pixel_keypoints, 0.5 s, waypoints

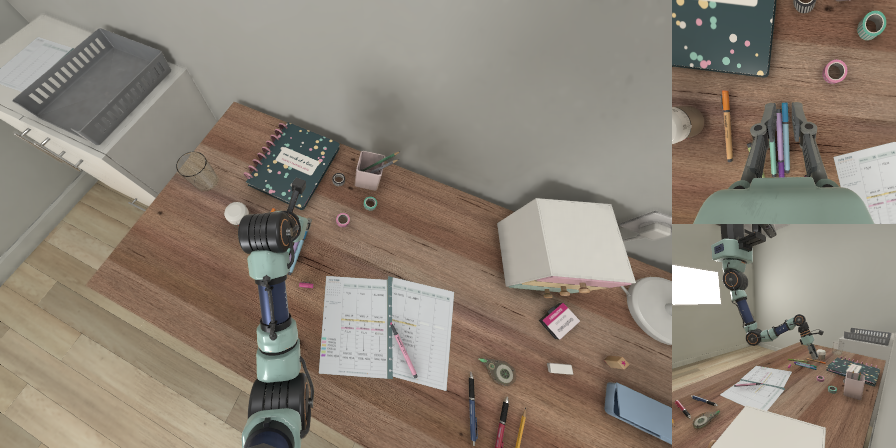R -89 -6 691, 14 -9 99, 95 28 -11, 20. Base. Camera 1479, 0 -36 -93

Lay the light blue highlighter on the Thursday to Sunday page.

R457512605463501588476507588
